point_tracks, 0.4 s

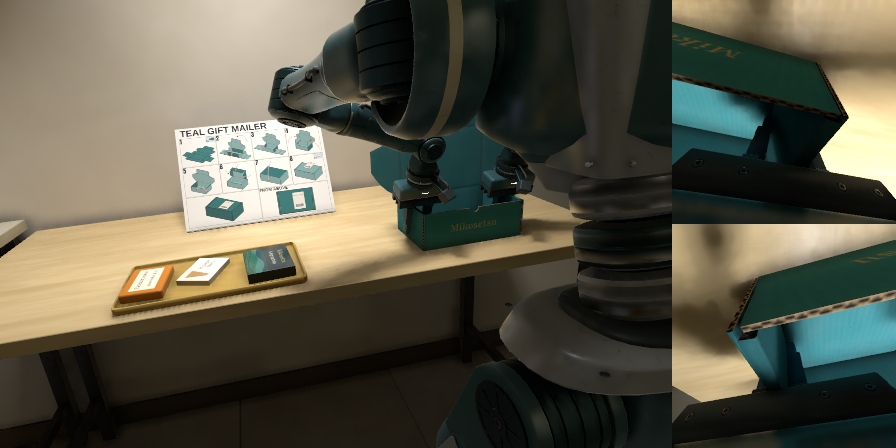R 397 -20 1049, 0 81 59, -97 14 -19, 9. L 185 5 998, 0 80 60, -97 15 -20, 32. Base. Camera 380, -8 -94 -33
0: (508.5, 171.8, 0.978)
1: (502.3, 213.9, 1.052)
2: (491.6, 215.5, 1.046)
10: (420.4, 181.1, 0.926)
11: (404.1, 227.1, 0.993)
12: (424.7, 223.7, 1.003)
base: (0.000, 0.000, 0.000)

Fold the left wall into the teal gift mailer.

0: (508.7, 178.1, 0.981)
1: (500.1, 219.8, 1.054)
2: (492.8, 220.8, 1.050)
10: (416.7, 182.1, 0.927)
11: (403.5, 227.7, 0.994)
12: (419.2, 225.0, 1.002)
